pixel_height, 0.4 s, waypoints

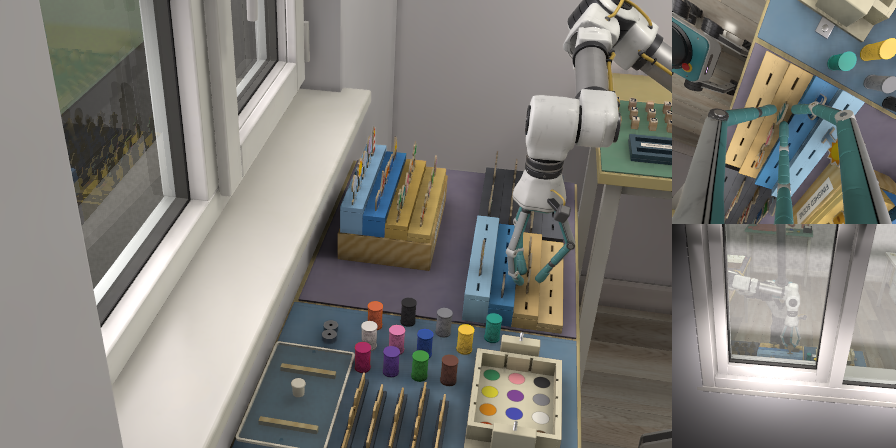R 333 894 1225, -1 100 -2, -96 0 28, 25, tips 0 -20 199, 17 10 200, -15 8 200. Base. Camera 937, 0 54 84, 100 0 0

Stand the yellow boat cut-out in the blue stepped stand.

R526266058500500500503t500500500i501500500m497501500 B500500500
